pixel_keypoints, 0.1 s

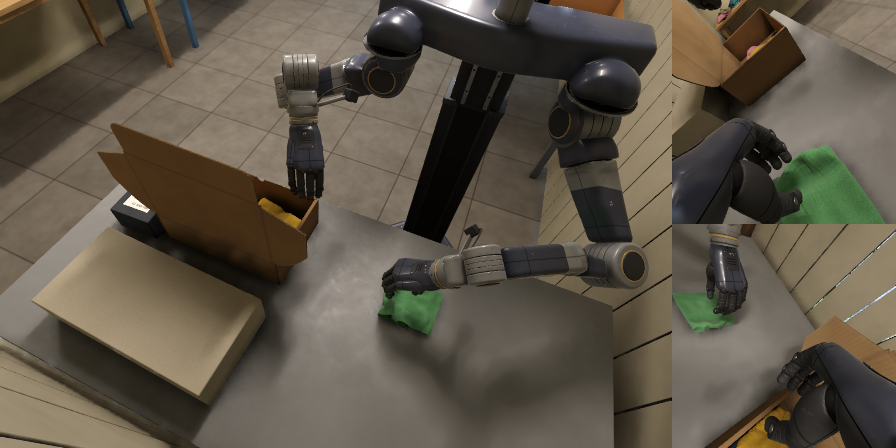R -50 -90 842, -3 59 81, 11 81 -58, 40, tips 15 20 124, 21 74 126, 4 74 125, -13 75 122, -28 77 109. L 163 148 869, -3 59 81, 92 34 -21, 32, tips 15 -23 124, 21 -70 125, 4 -70 125, -12 -71 121, -27 -73 110. Base. Camera 1642, 4 -59 -81

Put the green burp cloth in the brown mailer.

R476379500476423502478456497t500500500i500499500m500500500r500500500l500500500 L596562486595607487573594488t500500500i500499500m500500500r500500500l500500500 B500500500
